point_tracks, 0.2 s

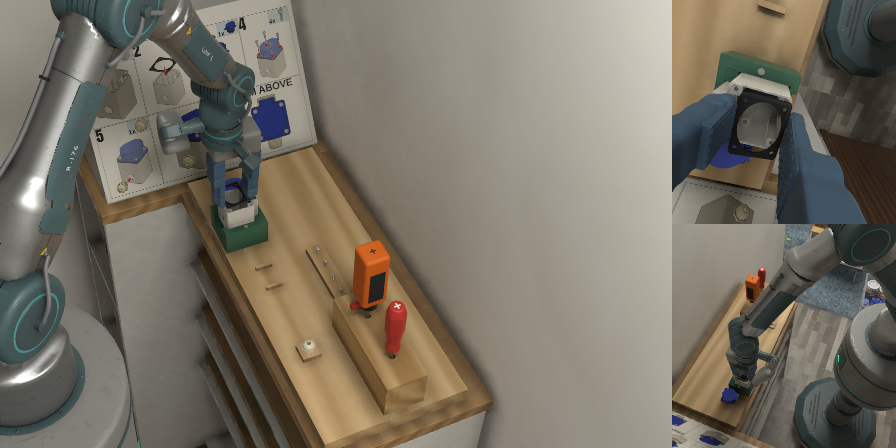R -192 -47 1889, -8 69 72, -90 26 -35, 37. Base. Camera 1503, 4 -67 -74
0: (221.6, 142.8, 1.802)
1: (237.1, 191.1, 1.899)
2: (205.4, 199.7, 1.879)
base: (0.000, 0.000, 0.000)

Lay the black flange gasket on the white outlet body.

0: (222.5, 145.1, 1.807)
1: (243.0, 192.1, 1.907)
2: (199.7, 203.6, 1.879)
